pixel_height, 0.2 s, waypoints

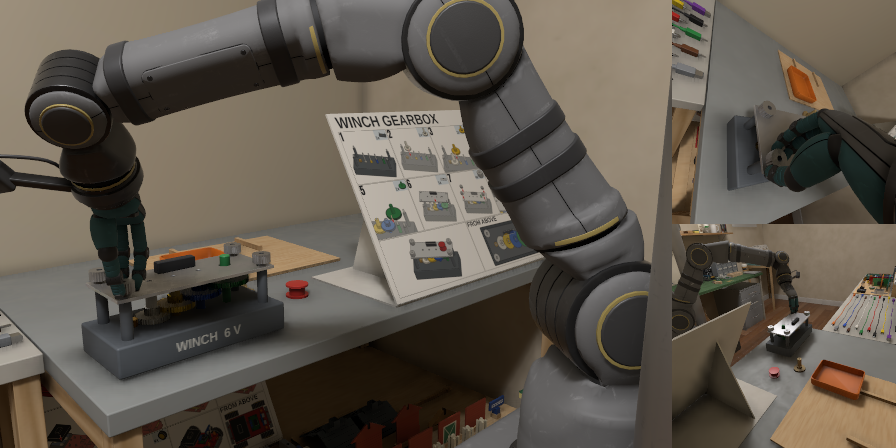R -224 190 612, 0 100 -1, 3 1 100, 15, tips 12 25 104, 20 53 105, 5 52 105. Base. Camera 290, 0 20 98, 100 1 0

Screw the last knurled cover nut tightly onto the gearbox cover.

R122281101501439500504t501498500i500502500m500503500 B500500500
